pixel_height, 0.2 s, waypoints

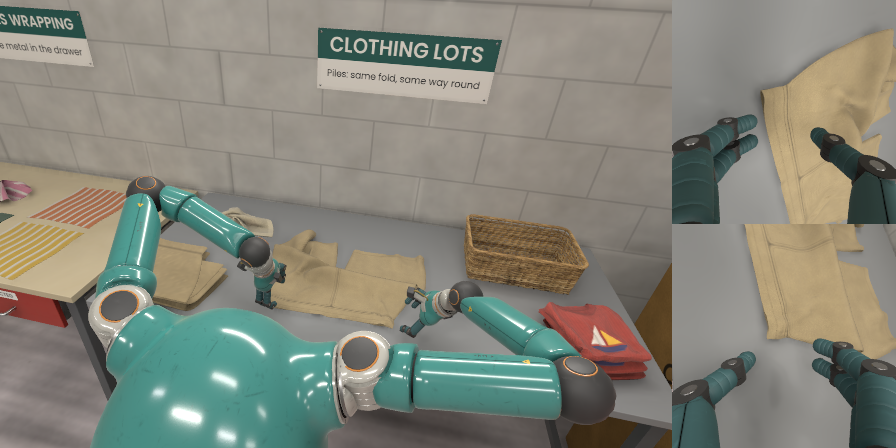R 227 755 776, -35 77 53, 36 -42 84, 59, tips 0 -39 145, 12 38 146, -12 38 146. L -141 755 859, 12 89 44, 37 -45 81, 55, tips 0 37 145, 12 -36 147, -12 -35 146. Base. Camera 828, 2 52 85, 100 -4 0

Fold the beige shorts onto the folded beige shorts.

R410311087488509505501t500499500i500500500m500500500 L278287085493509506499t500500500i500500500m500500500 B500500499
